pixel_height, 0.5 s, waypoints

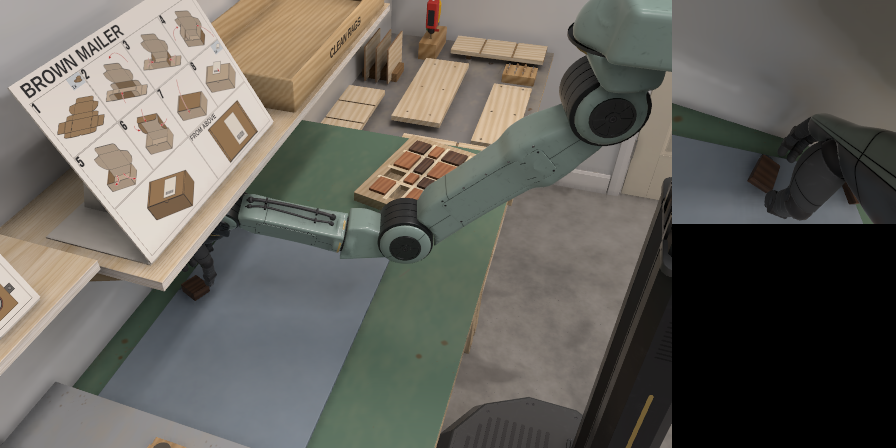R -332 981 1043, 1 100 1, -71 0 70, 57, tips 20 18 148, 31 93 150, 8 94 150, -13 49 79. Base. Camera 1050, -2 64 77, 100 3 0

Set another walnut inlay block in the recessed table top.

R192273064499497501499t500500500i500501500m500500500r500500500 B500500500
